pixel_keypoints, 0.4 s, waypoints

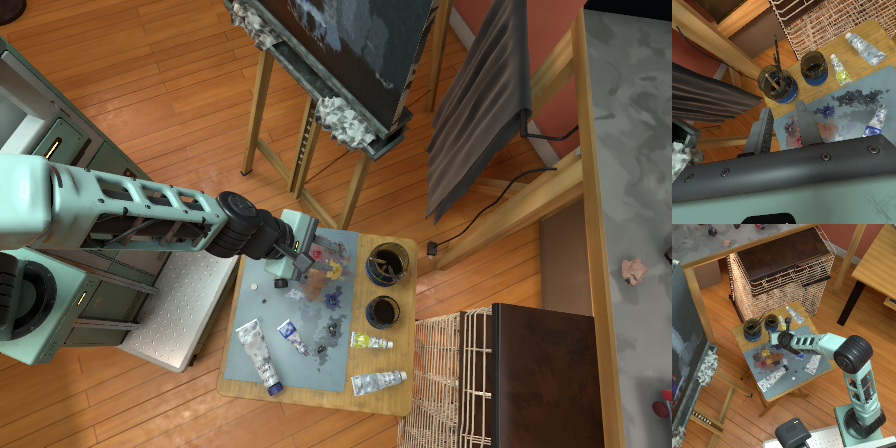R -14 62 681, 64 27 72, -30 95 -9, 29. Camera 1617, 4 -31 -95

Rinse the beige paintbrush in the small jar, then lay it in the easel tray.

R451528516504538501494570505
